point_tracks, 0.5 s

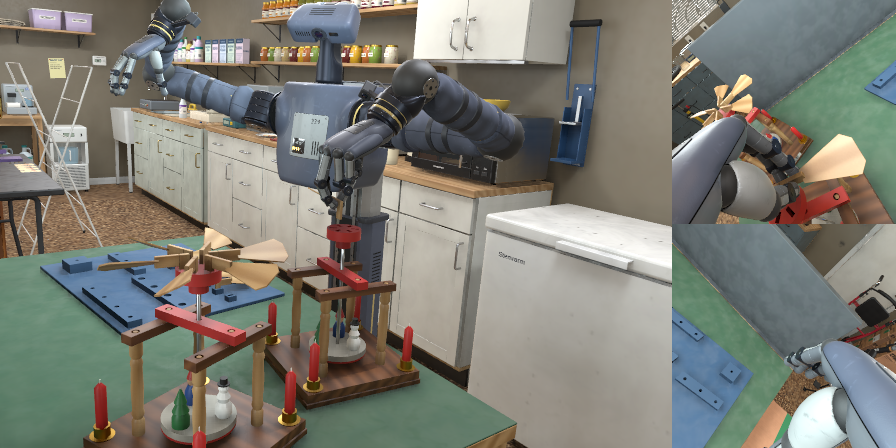R -463 -319 1392, -5 97 24, -66 15 -74, 96, tips 15 -12 123, 21 106 124, 4 106 125, -13 107 122, -28 104 102. L 0 -39 925, -15 95 27, 85 -2 53, 0, tips 15 -38 124, 24 -53 126, 7 -54 125, -10 -43 56, -22 -42 50. Base. Camera 466, 5 -97 -24
0: (140.4, 37.3, 1.363)
1: (163.0, 90.2, 1.435)
2: (119.3, 89.2, 1.350)
3: (0.015, -0.012, 0.123)
4: (0.021, 0.106, 0.124)
5: (0.004, 0.106, 0.125)
6: (-0.013, 0.107, 0.122)
7: (-0.028, 0.104, 0.102)
10: (346.4, 122.9, 0.892)
11: (340.1, 198.2, 0.930)
12: (329.4, 198.2, 0.919)
13: (0.015, -0.038, 0.124)
14: (0.024, -0.053, 0.126)
15: (0.007, -0.054, 0.125)
16: (-0.010, -0.043, 0.056)
17: (-0.022, -0.042, 0.050)
base: (0.000, 0.000, 0.000)

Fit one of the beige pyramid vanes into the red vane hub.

0: (140.4, 37.3, 1.363)
1: (162.9, 90.2, 1.435)
2: (119.2, 89.2, 1.350)
10: (345.6, 129.4, 0.896)
11: (339.4, 204.3, 0.933)
12: (329.0, 204.4, 0.922)
13: (0.018, -0.052, 0.119)
14: (0.022, -0.045, 0.123)
15: (0.006, -0.049, 0.122)
17: (-0.021, -0.041, 0.051)
